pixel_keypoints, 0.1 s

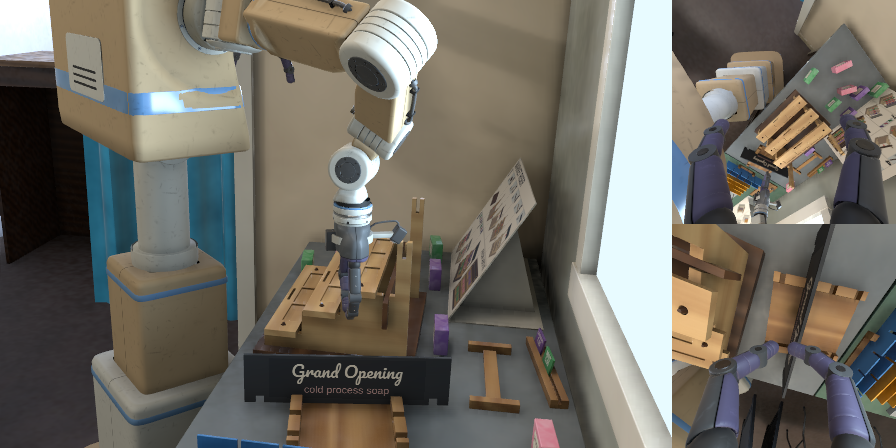R 21 136 1146, -3 95 31, 15 31 -94, 10, tips 0 -14 144, 0 12 144. L -158 -303 1493, -2 95 31, 82 -16 55, 126, tips 0 75 146, 0 -74 147. Base. Camera 638, 2 -95 -30

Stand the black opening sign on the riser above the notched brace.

R512555483510653488511671478t500495502i500507502 L423193500 B500500500
